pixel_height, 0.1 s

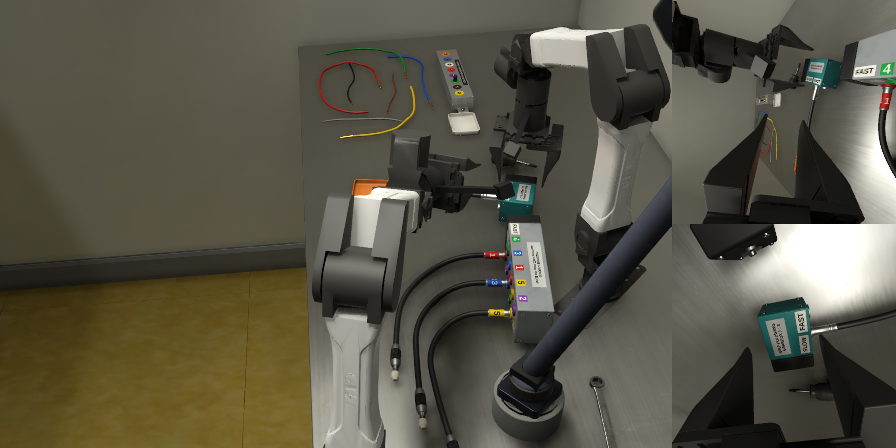R 294 881 1207, -1 100 0, -96 -1 27, 75. L 183 775 1071, 46 36 81, -11 93 -35, 36. Camera 969, -4 63 78, 100 6 0

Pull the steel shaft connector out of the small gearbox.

R519185068500501499500 L473175195
